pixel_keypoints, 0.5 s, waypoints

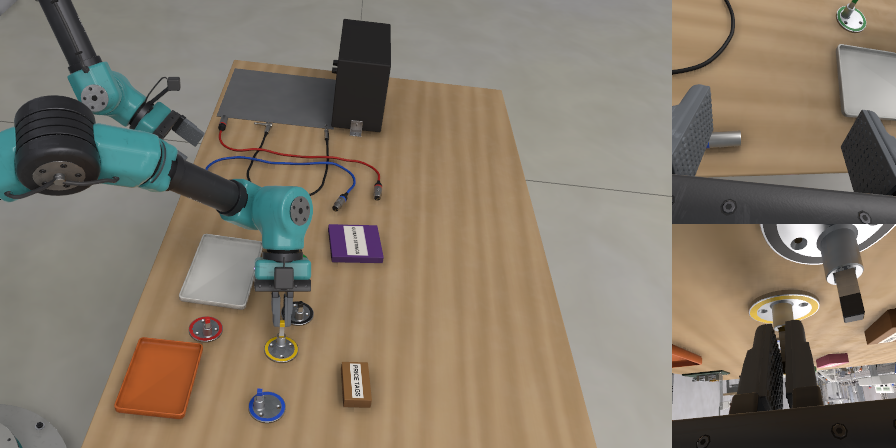R -94 163 1241, -2 100 6, 99 1 14, 7. L -307 -156 1471, 79 57 22, -18 56 -81, 94. Camera 949, 9 -78 -62

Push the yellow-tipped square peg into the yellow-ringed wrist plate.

R446544506439646507451646506
